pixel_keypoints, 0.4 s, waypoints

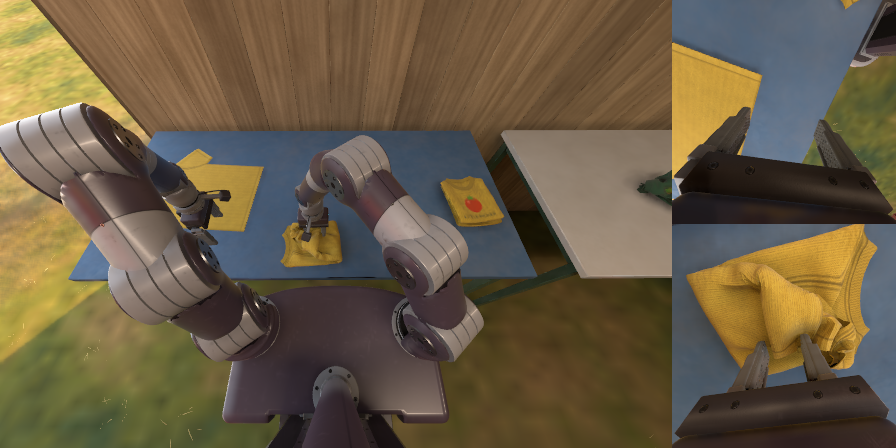R -72 28 802, 0 50 87, -100 3 -2, 46. L -379 11 698, 0 50 87, 10 86 -50, 90. Base. Head 0 60. Camera 750, 0 -50 -87

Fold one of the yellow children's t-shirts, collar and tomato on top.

R476484503487511502472511502 L357471500375528500381482500 B500500500
